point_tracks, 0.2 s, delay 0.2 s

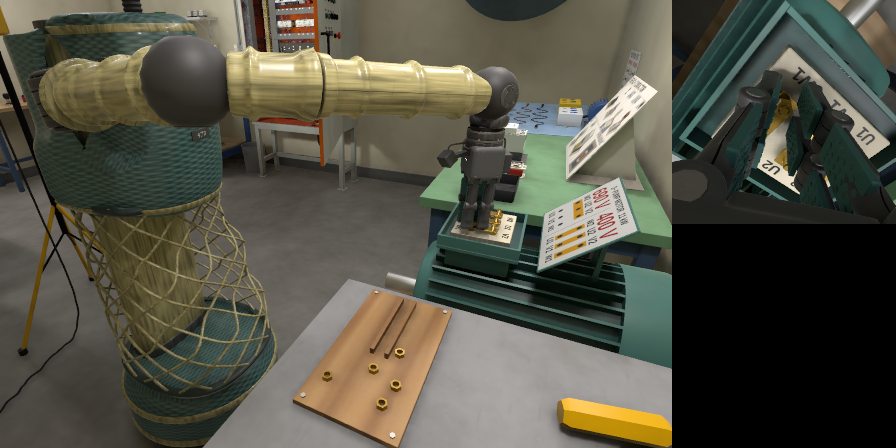R 270 -14 756, 2 90 44, 5 -44 90, 17. Base. Camera 420, -3 -90 -44
0: (480.9, 156.3, 0.703)
1: (474.8, 219.8, 0.739)
2: (469.7, 211.8, 0.772)
base: (0.000, 0.000, 0.000)

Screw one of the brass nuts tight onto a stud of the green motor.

0: (481.0, 156.5, 0.702)
1: (473.6, 218.1, 0.746)
2: (470.9, 213.7, 0.764)
